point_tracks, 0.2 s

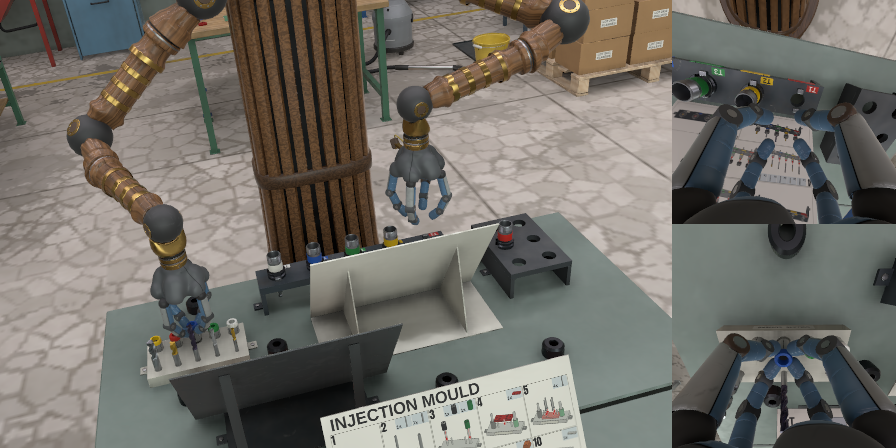R -335 237 1560, 11 84 52, 85 20 -49, 19, tips 0 -20 177, 19 0 177, 1 18 176, -19 1 177. L 205 -32 1655, 10 84 53, 36 -52 77, 49, tips 0 34 179, 34 0 179, 0 -34 179, -34 0 179. Base. Camera 1884, -10 -84 -53
0: (179.7, 283.6, 1.497)
1: (185.2, 322.3, 1.570)
2: (197.6, 327.0, 1.550)
3: (0.000, -0.020, 0.177)
4: (0.019, 0.000, 0.177)
5: (0.001, 0.018, 0.176)
6: (-0.019, 0.001, 0.177)
10: (416.2, 167.1, 1.591)
11: (421.4, 203.2, 1.681)
12: (414.2, 217.3, 1.628)
13: (0.000, 0.034, 0.179)
14: (0.034, 0.000, 0.179)
15: (0.000, -0.034, 0.179)
16: (-0.034, 0.000, 0.179)
base: (0.000, 0.000, 0.000)

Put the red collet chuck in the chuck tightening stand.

0: (175.4, 267.5, 1.474)
1: (183.5, 308.3, 1.543)
2: (191.4, 311.1, 1.531)
3: (0.000, 0.002, 0.163)
4: (-0.013, 0.000, 0.154)
5: (0.000, -0.013, 0.155)
6: (0.014, 0.000, 0.154)
10: (427.0, 167.1, 1.591)
11: (429.4, 202.9, 1.683)
12: (427.1, 217.6, 1.626)
13: (0.000, 0.034, 0.178)
15: (0.000, -0.035, 0.179)
16: (-0.034, 0.000, 0.178)
